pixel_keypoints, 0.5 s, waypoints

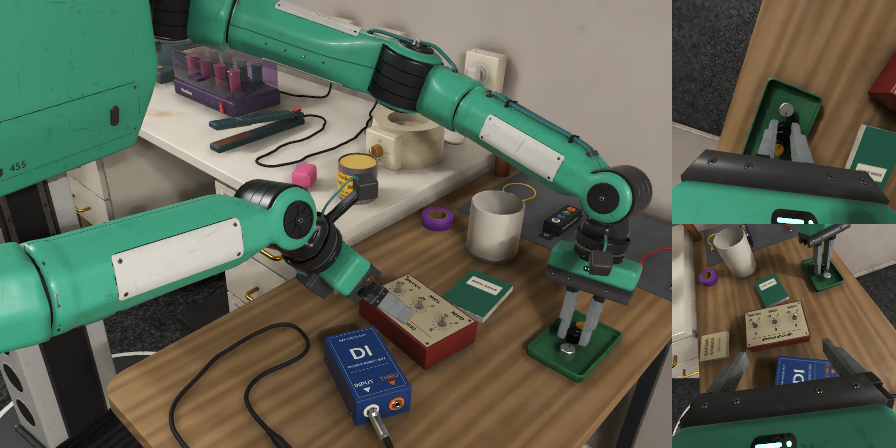R 49 84 798, 56 45 69, 55 42 -72, 110. L 339 154 874, -12 93 36, -82 -29 49, 19. Base. Camera 608, 0 -86 -51

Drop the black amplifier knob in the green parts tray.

R484537500 L756552504718655507753674501 B500500500
